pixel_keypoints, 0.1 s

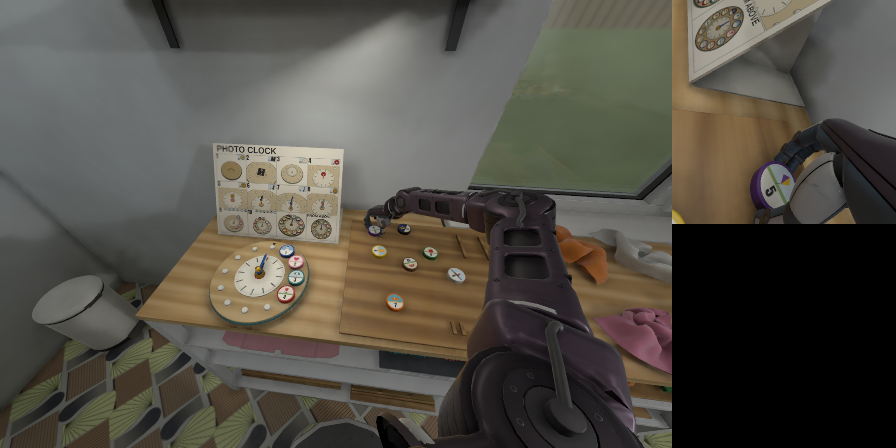R 132 18 773, 0 74 67, -60 -54 59, 43, tips 13 9 105, 20 64 106, 5 66 105, -9 34 55, -18 32 50. Base. Camera 555, 0 -74 -67

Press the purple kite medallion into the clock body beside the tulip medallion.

R541464500541512507533501494t501518498i499495499m500491499r500500498l500500498 B500500500
